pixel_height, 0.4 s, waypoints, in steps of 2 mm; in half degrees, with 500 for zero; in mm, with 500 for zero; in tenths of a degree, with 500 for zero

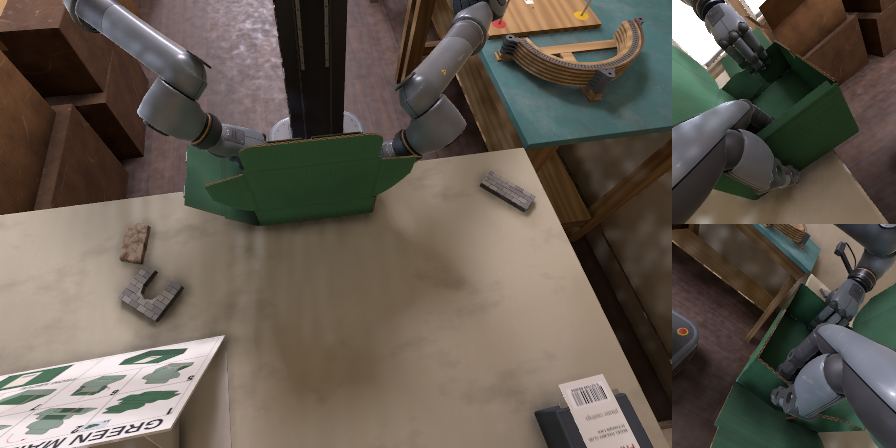R -169 660 480, 0 100 0, 99 0 12, 0, tips 16 36 123, 24 51 124, 6 50 124, -13 48 120. L 66 697 467, -7 100 0, 99 7 13, 19, tips 17 -31 125, 25 -67 125, 6 -66 125, -14 -65 121. Base. Camera 1520, 1 89 46, 100 -1 0

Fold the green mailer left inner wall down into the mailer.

R253166429500500500500t501516494i500494498m500493496r500497499 L364182411500500500485t502485499i499507499m500507499r501506498 B500500500
